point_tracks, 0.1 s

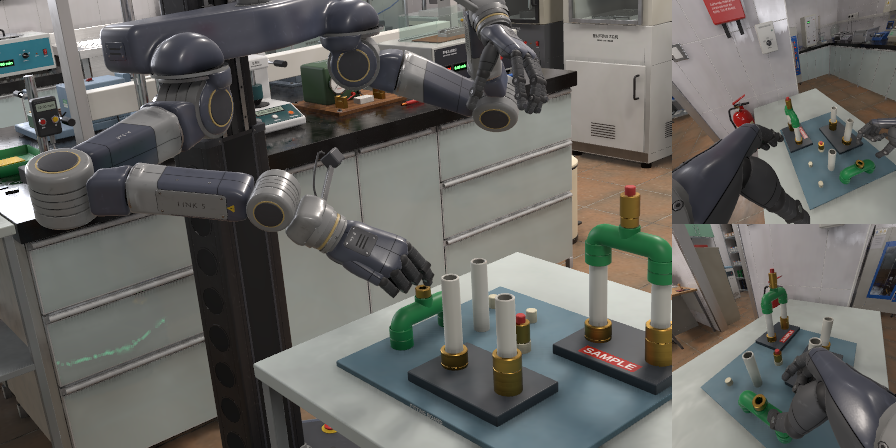R 107 77 1268, 48 52 71, 77 13 -62, 29, tips 15 16 124, 15 77 125, 7 43 74, -10 40 66, -21 39 60. L 265 -198 1405, -20 98 1, -59 -13 80, 96, tips 15 12 123, 21 -106 124, 4 -106 125, -13 -107 122, -28 -104 102. Base. Camera 629, -10 -94 -33
0: (371.1, 233.5, 1.183)
1: (394.0, 272.5, 1.283)
2: (421.4, 277.9, 1.253)
3: (0.015, 0.016, 0.124)
4: (0.015, 0.077, 0.125)
5: (0.007, 0.043, 0.074)
6: (-0.010, 0.040, 0.066)
7: (-0.021, 0.039, 0.060)
10: (511.2, 30.1, 1.404)
11: (471.2, 101.6, 1.451)
12: (523.8, 102.6, 1.358)
13: (0.015, 0.012, 0.123)
14: (0.021, -0.106, 0.124)
15: (0.004, -0.106, 0.125)
16: (-0.013, -0.107, 0.122)
17: (-0.028, -0.104, 0.102)
base: (0.000, 0.000, 0.000)

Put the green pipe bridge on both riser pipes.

0: (369.5, 241.4, 1.195)
1: (391.7, 278.9, 1.295)
2: (419.2, 284.4, 1.265)
5: (0.007, 0.043, 0.075)
6: (-0.010, 0.040, 0.065)
7: (-0.021, 0.040, 0.059)
10: (511.4, 30.1, 1.404)
11: (471.4, 101.6, 1.451)
12: (524.0, 102.5, 1.359)
